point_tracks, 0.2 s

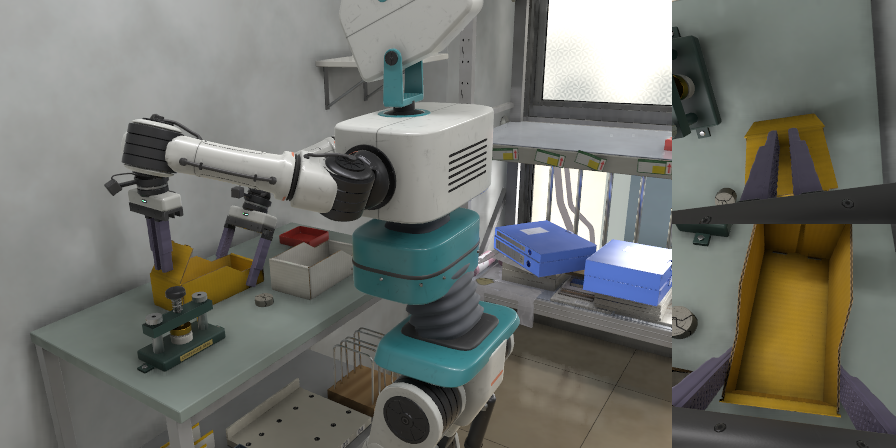R -251 127 1516, -29 95 -8, -76 -18 62, 115. L -378 89 1348, 4 95 32, -77 -18 62, 14. Base. Camera 1476, -4 -95 -32
0: (247.8, 227.9, 1.525)
1: (251.9, 281.0, 1.474)
2: (215.7, 268.3, 1.558)
10: (155.3, 211.5, 1.309)
11: (158.0, 262.0, 1.358)
12: (167.2, 265.4, 1.337)
base: (0.000, 0.000, 0.000)

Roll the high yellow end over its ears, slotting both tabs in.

0: (247.8, 229.4, 1.526)
1: (251.4, 282.3, 1.476)
2: (216.5, 270.0, 1.557)
10: (162.8, 212.4, 1.324)
11: (165.5, 262.1, 1.374)
12: (174.6, 265.5, 1.353)
